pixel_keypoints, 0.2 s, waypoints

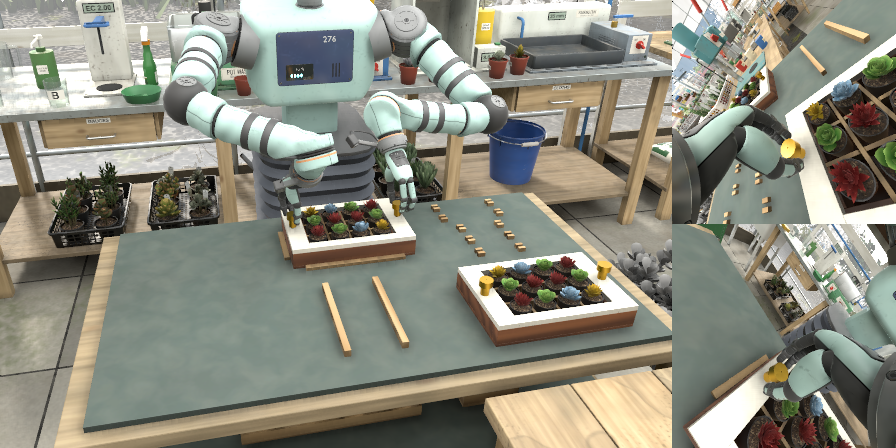R -93 -19 1277, 2 87 50, -47 -43 77, 32, tips 13 17 105, 18 62 106, 3 62 105. L 135 -44 1319, 0 87 49, -46 -43 78, 32, tips 13 -17 104, 18 -61 106, 4 -62 105. Base. Camera 699, 0 -87 -49

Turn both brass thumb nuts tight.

R453407500468488510442482490t500500500i500501500m500500500 L562392500554462498566475502t500500500i500500499m500500499 B500500500
